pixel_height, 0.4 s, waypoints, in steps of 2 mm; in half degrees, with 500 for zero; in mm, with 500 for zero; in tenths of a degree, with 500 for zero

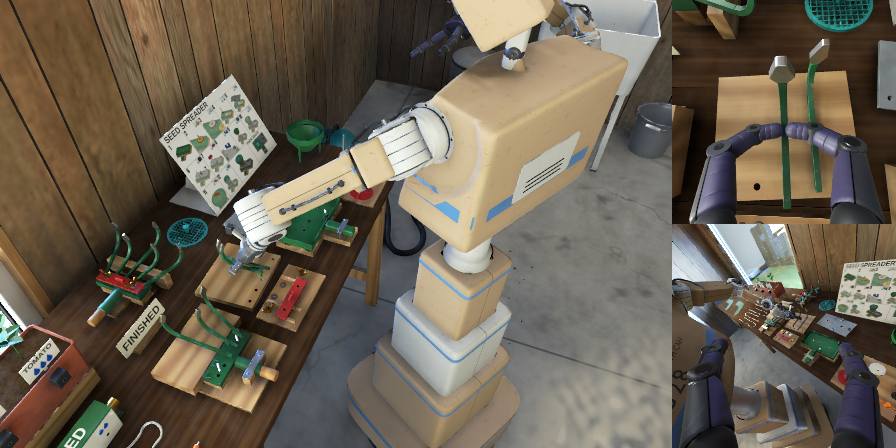R 234 604 1238, -76 40 -50, -32 44 84, 126, tips 0 -74 146, 0 74 147. L -293 1084 928, -52 84 18, 32 0 95, 2, tips 0 10 131, 0 -9 131. Base. Camera 1955, -1 71 71, 100 1 0

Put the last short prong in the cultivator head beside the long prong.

R427051676500500500500 L233255455500500500498t500487491i500519486
